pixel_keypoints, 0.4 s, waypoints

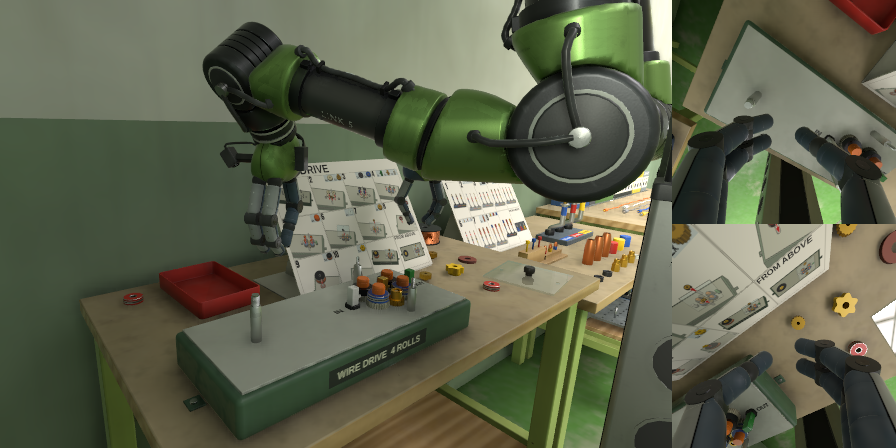R 188 -14 949, -3 97 23, 98 -1 20, 22, tips 0 -20 145, 12 19 146, -12 19 146. L -81 23 595, -3 97 24, 37 -21 90, 22, tips 0 20 146, 12 -19 146, -12 -20 147. Base. Camera 360, 3 -97 -24

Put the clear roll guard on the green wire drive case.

R611415583599488589613489573t500501500i500500500m500500500 L442395500448518497436527504t500500500i500500500m500500500
